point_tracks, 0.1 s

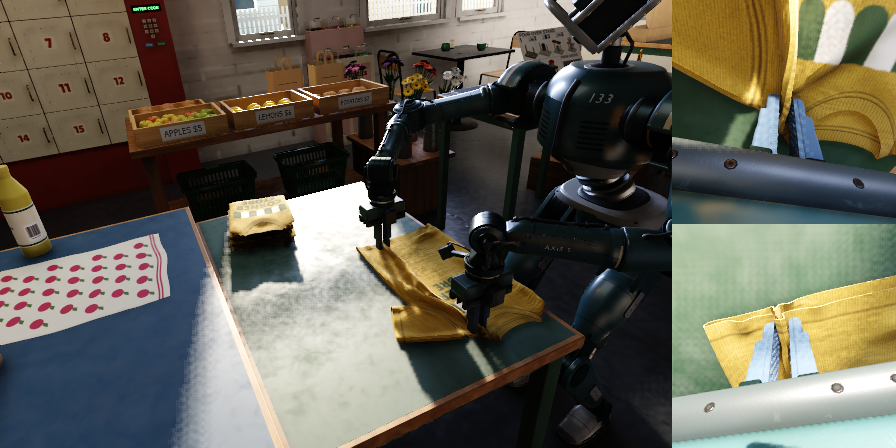R 125 52 1166, 7 88 47, 90 -25 34, 12. L 279 199 869, 6 88 47, 90 -25 35, 11. Base. Camera 618, -7 -88 -47
0: (381.0, 201.7, 1.111)
1: (376.6, 244.1, 1.161)
2: (387.0, 241.0, 1.172)
10: (481.7, 273.6, 0.812)
11: (482.0, 321.0, 0.874)
12: (469.5, 326.2, 0.863)
base: (0.000, 0.000, 0.000)

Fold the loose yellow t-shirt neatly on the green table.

0: (381.9, 202.6, 1.115)
1: (378.0, 244.7, 1.166)
2: (387.4, 241.9, 1.175)
10: (482.7, 275.0, 0.815)
11: (482.2, 322.4, 0.877)
12: (471.0, 327.1, 0.866)
